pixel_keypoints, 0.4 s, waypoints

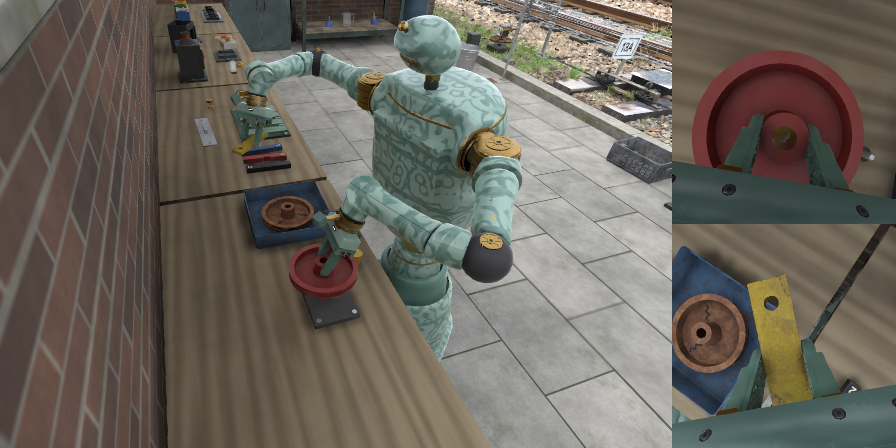R -278 -262 1336, -20 94 29, -90 -29 32, 36. L -32 96 1001, -45 77 46, -29 -61 74, 41. Base. Camera 842, 4 -78 -63

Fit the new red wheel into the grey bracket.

R419321500420380501409376499 L513497520488542516493562524 B500500500
